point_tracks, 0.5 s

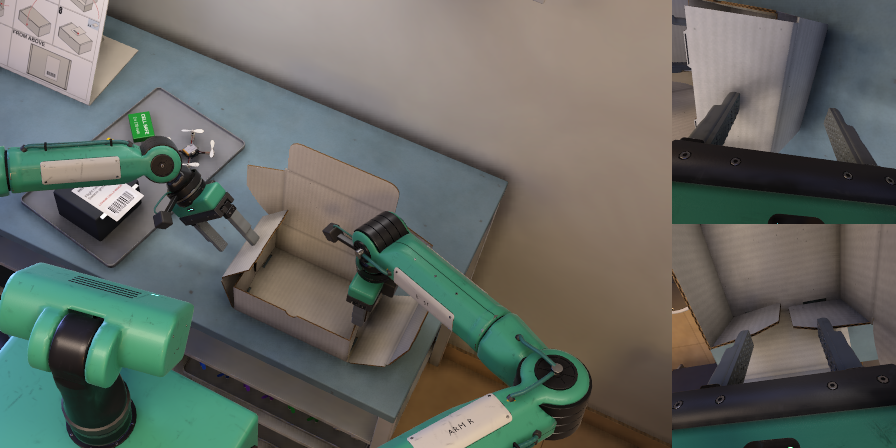R 55 141 1675, -8 56 82, 43 -73 54, 66. L -184 31 1726, 59 69 42, -68 13 72, 87. Base. Camera 2356, 8 -57 -82
0: (373.9, 266.8, 1.576)
1: (355.8, 320.9, 1.652)
2: (376.0, 283.5, 1.698)
10: (192.0, 193.9, 1.675)
11: (217.6, 243.1, 1.765)
12: (252.6, 236.1, 1.687)
base: (0.000, 0.000, 0.000)

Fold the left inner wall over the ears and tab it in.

0: (373.7, 270.5, 1.585)
1: (355.6, 324.8, 1.660)
2: (375.8, 287.1, 1.708)
10: (231.0, 209.0, 1.653)
11: (244.0, 253.8, 1.750)
12: (279.6, 256.9, 1.698)
